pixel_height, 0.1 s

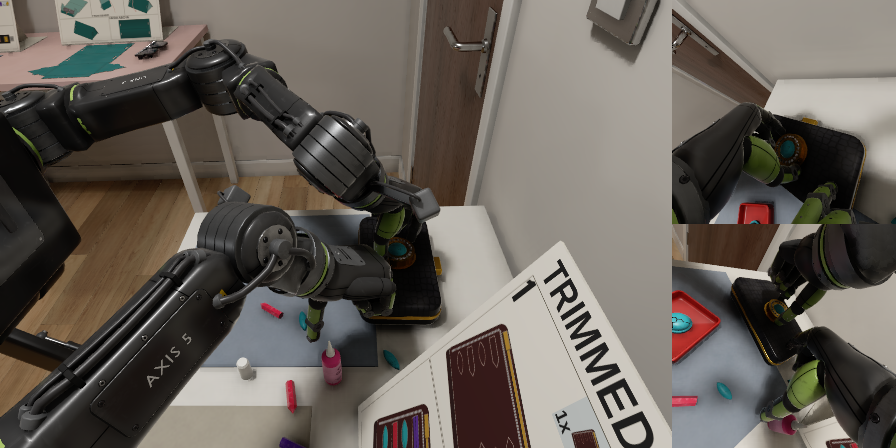R 0 423 319, 3 100 1, 85 -3 53, 70, tips 15 -12 123, 16 101 125, 6 44 74, -10 40 66, -21 39 59. L 68 414 422, 0 100 -1, -68 0 -73, 33, tips 15 -13 124, 15 -79 125, 6 -44 73, -10 -39 64, -22 -39 59. Base. Camera 475, -4 66 75, 100 5 0

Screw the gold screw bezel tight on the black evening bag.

R351313044498500503485t500500500i501490503m500500500r500500500l500500500 L396247059500470501495t500495500i500505500m500500501r500499502l500500501 B500500500
